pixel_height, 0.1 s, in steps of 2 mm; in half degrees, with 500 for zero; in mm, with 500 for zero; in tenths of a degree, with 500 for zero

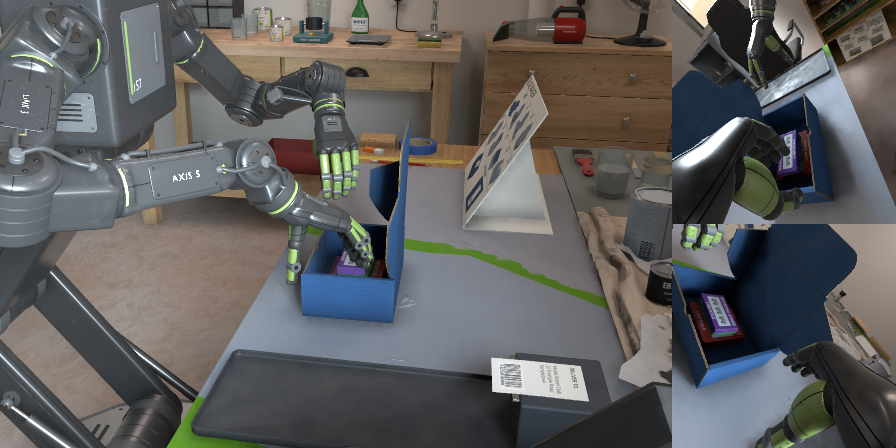R -16 467 964, 9 99 6, 88 -11 46, 94, tips 15 -8 124, 21 101 126, 3 101 125, -13 101 122, -28 100 105. L -14 454 1270, 2 99 -11, -15 12 98, 43, tips 15 -18 125, 21 -76 125, 4 -76 125, -13 -76 122, -27 -79 110. Base. Camera 1324, 0 38 92, 100 0 0

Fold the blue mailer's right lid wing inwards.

R325269429503492498502t500499500i500502500m500502500r500502500l500502499 L328195432501504501507t500504500i500497500m500497500r500496500l499498500 B500500500
